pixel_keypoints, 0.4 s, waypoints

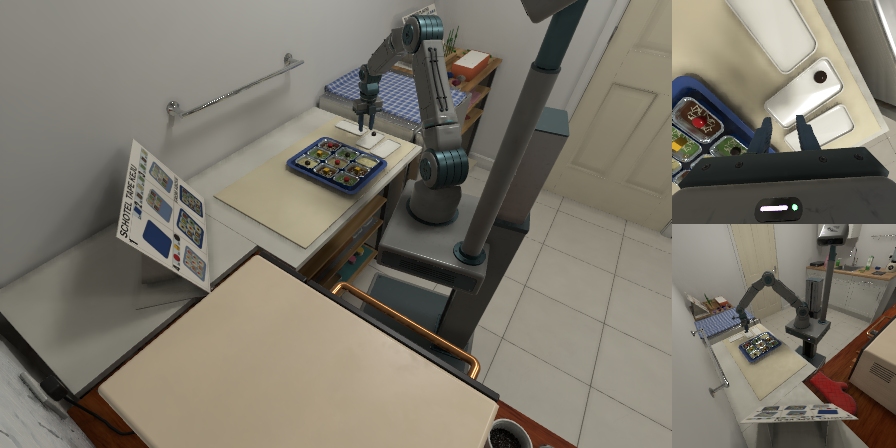R 123 -400 1567, -3 73 69, 94 -22 27, 34. Base. Camera 872, 3 -72 -69

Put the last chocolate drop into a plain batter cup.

R541304537532345535543343535 B500500500
